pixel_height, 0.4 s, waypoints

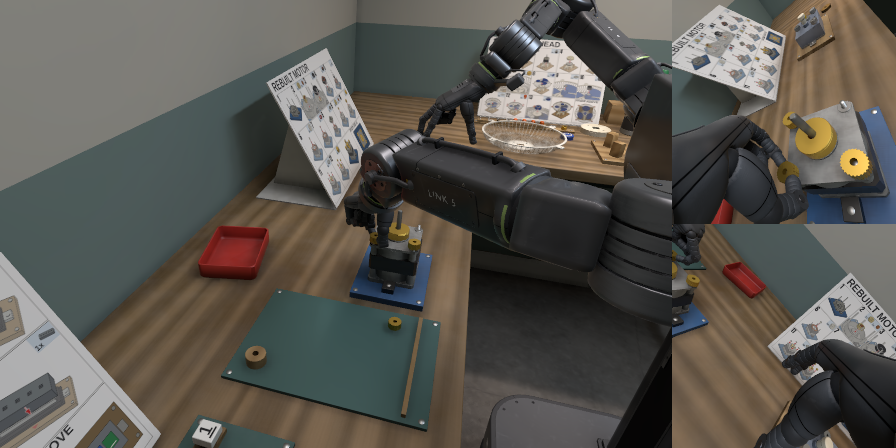R 231 309 862, 0 100 0, -100 0 10, 81, tips 13 -11 103, 20 88 105, 6 90 105, -8 34 56, -18 33 50. L 69 391 607, 0 100 0, 24 0 -97, 7, tips 19 -25 91, 15 -51 92, 5 -38 53, -8 -36 47, -18 -35 42. Base. Camera 482, 1 51 86, 100 -2 0

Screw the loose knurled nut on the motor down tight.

R447138173i500501500m500500500r500500500l500500499 L372239091500501500505t500504500i499497500m500500500r500501500l500500500 B500500500
